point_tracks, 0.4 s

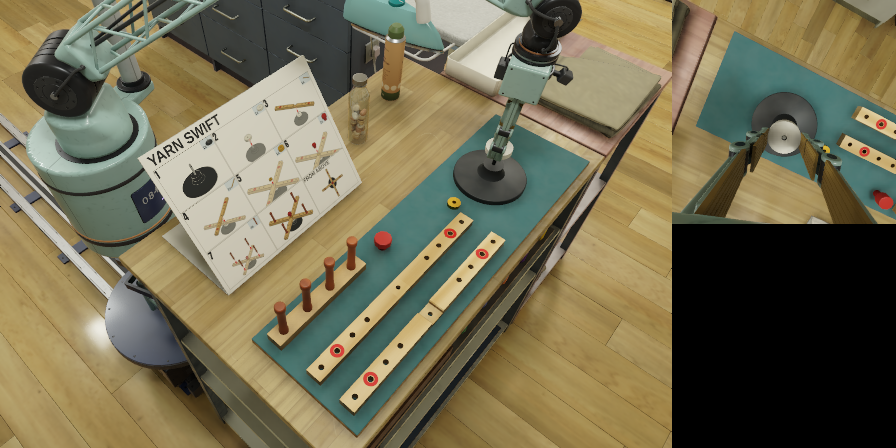R 385 -194 1233, -4 60 80, -40 72 -56, 61. Base. Camera 995, 0 -62 -79
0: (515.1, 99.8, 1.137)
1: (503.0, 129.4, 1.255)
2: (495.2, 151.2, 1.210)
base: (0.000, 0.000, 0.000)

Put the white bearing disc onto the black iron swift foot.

0: (514.2, 102.5, 1.142)
1: (501.9, 132.9, 1.258)
2: (495.0, 152.2, 1.218)
